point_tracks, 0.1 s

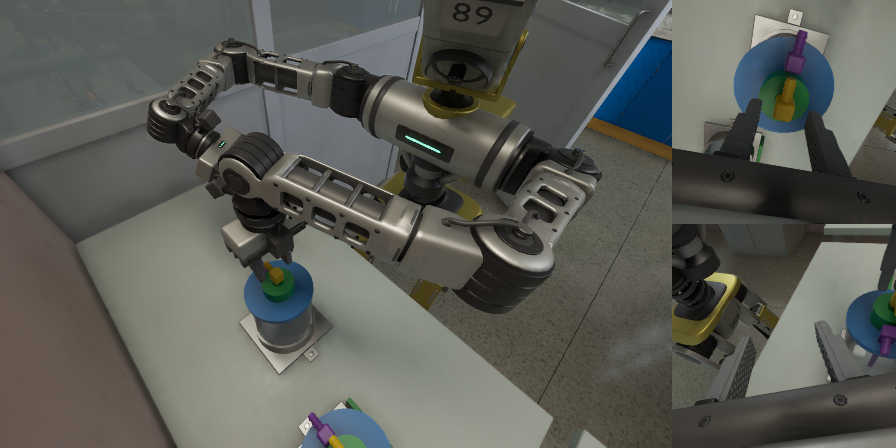R -130 -78 601, 83 51 22, -27 72 -64, 58. L -105 69 517, -4 66 75, 72 -50 48, 42. Base. Camera 684, 4 -66 -75
0: (211.6, 148.1, 0.574)
1: (276.2, 170.5, 0.626)
2: (259.8, 196.1, 0.576)
10: (262.6, 215.8, 0.426)
11: (287.2, 254.0, 0.532)
12: (256.8, 275.1, 0.502)
base: (0.000, 0.000, 0.000)

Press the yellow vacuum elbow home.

0: (211.8, 148.1, 0.574)
1: (276.3, 170.5, 0.626)
2: (260.0, 196.1, 0.576)
10: (264.6, 226.3, 0.443)
11: (287.9, 261.3, 0.548)
12: (258.5, 282.2, 0.518)
